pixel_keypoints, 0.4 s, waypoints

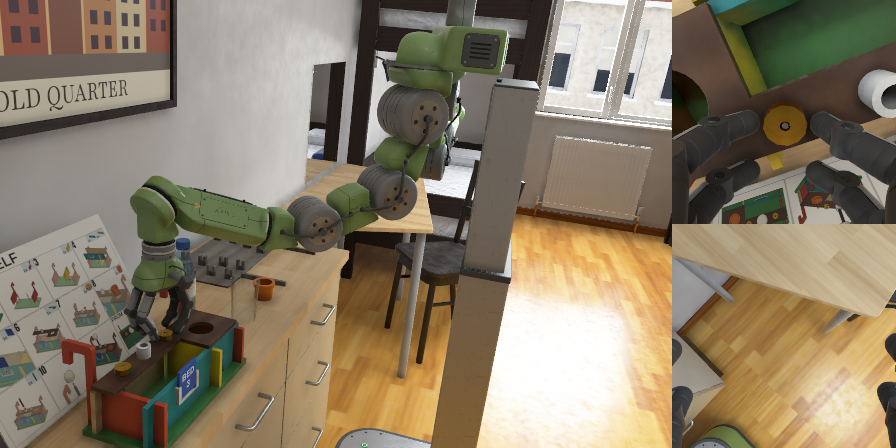R 309 -206 2146, -33 71 62, 87 -3 49, 126, tips 18 -74 147, 18 74 147, -18 74 147, -18 -74 147. L -337 199 1115, -8 95 31, -64 19 -74, 32, tips 19 24 146, 18 -24 147, -18 -24 146, -18 23 146. Base. Camera 686, 9 -94 -32

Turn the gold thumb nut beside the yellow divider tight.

R596377500566415500598416500t500500500i500500500m500500500r500500500 L324567500315659503334648497t500496500i500505500m500504500r500496500 B500500500
